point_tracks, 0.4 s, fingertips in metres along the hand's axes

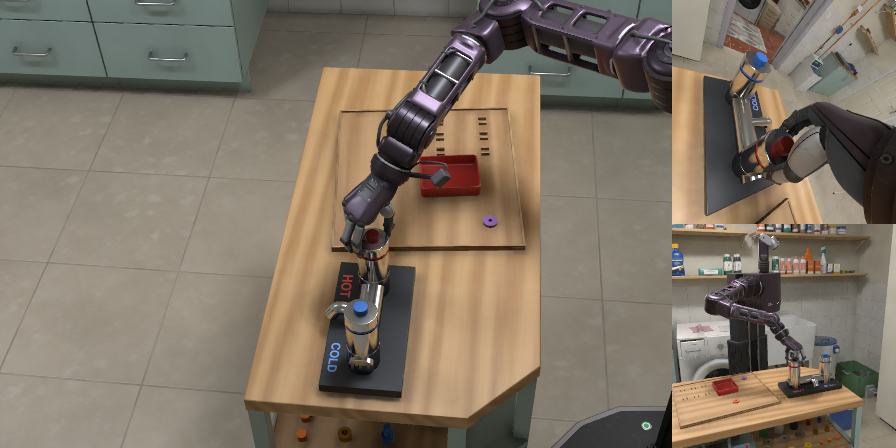R 56 28 1622, 6 70 71, -79 47 -39, 46, tips 13 7 104, 20 66 105, 5 65 105, -8 34 56, -18 33 50. Base. Camera 1319, -6 -70 -72
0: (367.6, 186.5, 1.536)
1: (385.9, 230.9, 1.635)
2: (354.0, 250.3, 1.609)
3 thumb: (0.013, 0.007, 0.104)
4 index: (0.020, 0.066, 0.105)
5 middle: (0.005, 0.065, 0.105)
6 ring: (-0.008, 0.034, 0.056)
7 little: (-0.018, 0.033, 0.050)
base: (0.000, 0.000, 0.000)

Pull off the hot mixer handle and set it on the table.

0: (367.7, 184.5, 1.533)
1: (381.3, 231.9, 1.628)
2: (358.8, 245.6, 1.610)
3 thumb: (0.017, 0.056, 0.086)
4 index: (0.018, 0.040, 0.098)
5 middle: (0.004, 0.041, 0.096)
6 ring: (-0.008, 0.034, 0.052)
7 little: (-0.017, 0.034, 0.047)
